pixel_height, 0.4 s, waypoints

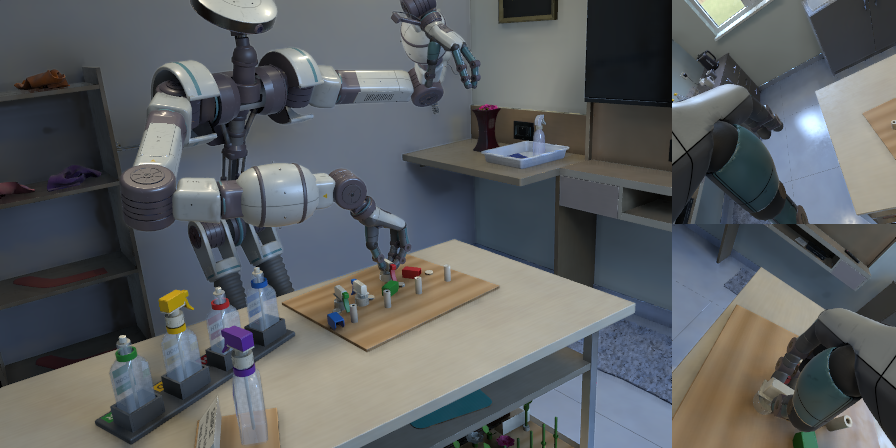R 78 595 1478, -1 100 0, 88 1 47, 10, tips 21 42 152, 33 73 154, 8 72 155. L 300 188 1769, 0 100 0, -68 0 73, 119, tips 21 14 152, 30 -130 154, 6 -130 154. Base. Camera 656, -3 31 95, 100 9 0

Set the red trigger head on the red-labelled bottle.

R374248111500507500490t504532487i497484494m499483491 L448081468 B500500500
